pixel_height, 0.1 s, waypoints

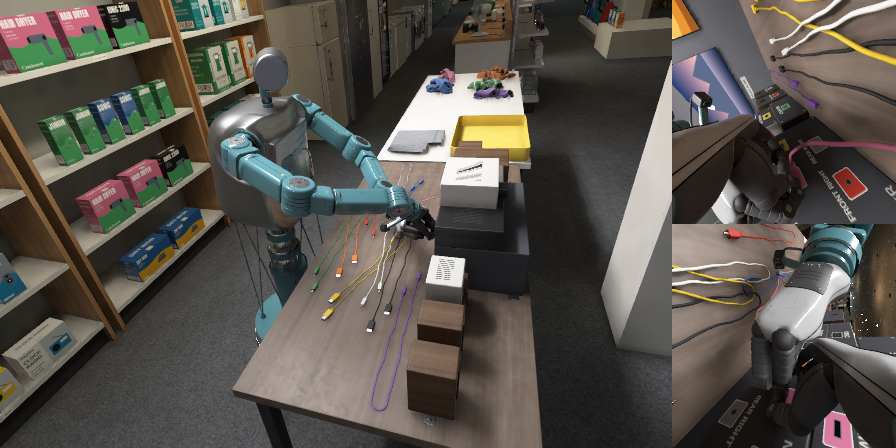R 230 727 1050, 54 81 -21, 29 5 96, 6, tips 19 32 107, 18 61 109, 6 45 63. L 207 722 1054, 86 35 -37, 39 0 92, 0, tips 16 -42 105, 20 -49 107, 7 -45 63. Base. Camera 830, -6 52 85, 99 12 0

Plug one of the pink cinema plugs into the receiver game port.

R435234102500499500494t502527479i507472478m500500501 L429233106500499499501t503488493i502511492m500500500 B500500500
